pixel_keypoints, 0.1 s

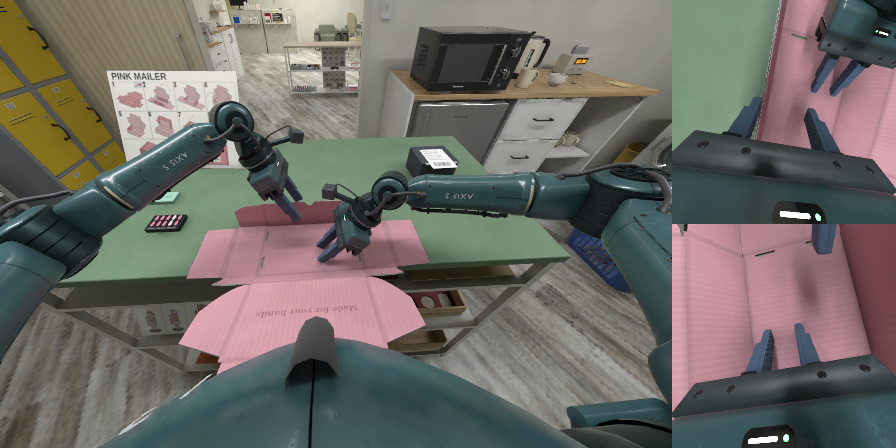R -29 61 518, -62 59 51, -10 -71 70, 30. L -93 -43 521, 42 64 64, 7 69 -73, 61. Base. Head -4 45. Camera 1289, 0 -70 -71

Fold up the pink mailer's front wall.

R520496518487553523486532513 L419441514458511491461481488 B500500500
